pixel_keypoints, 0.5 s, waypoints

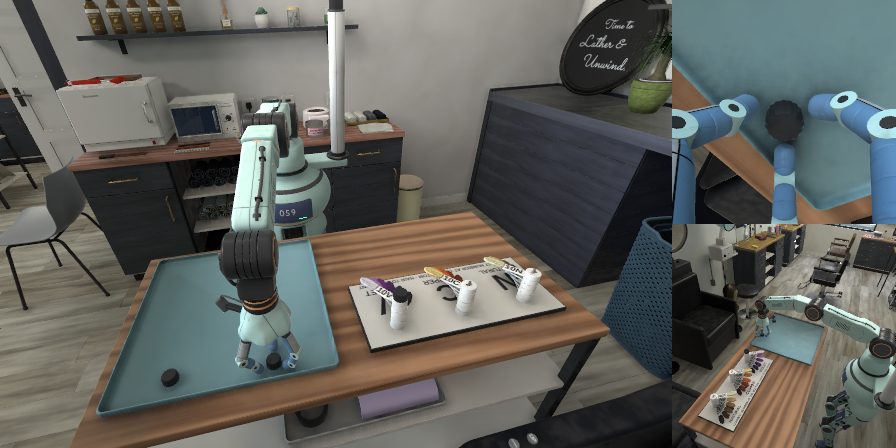R -122 260 616, 3 85 53, 78 -35 52, 42, tips 0 -29 147, 26 14 146, -25 15 147. Base. Camera 567, -3 -85 -53

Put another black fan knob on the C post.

R428634503425711507448688498t500506500i496498500m504497500 B500500500
